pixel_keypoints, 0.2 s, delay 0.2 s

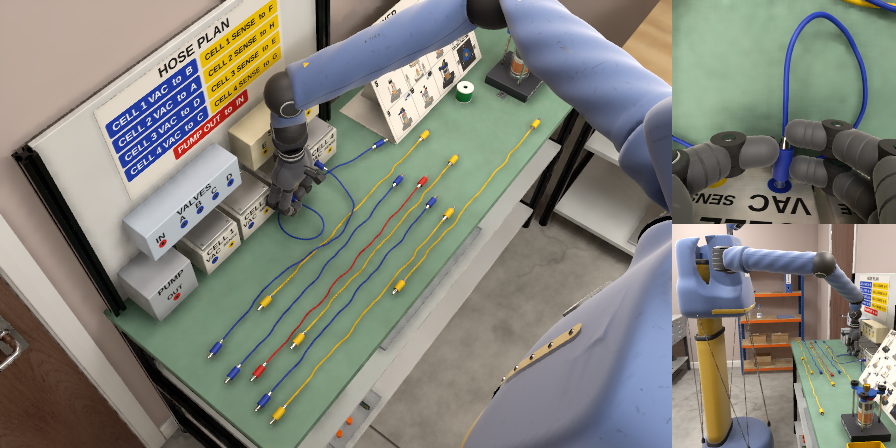R -97 -54 1589, 0 56 83, -60 67 -45, 5, tips 0 -15 158, 15 10 160, -15 15 160. Base. Camera 1319, 0 -56 -83

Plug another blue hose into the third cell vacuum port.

R452415503457457501453464503t500516490i500485491m500485492 B500500500
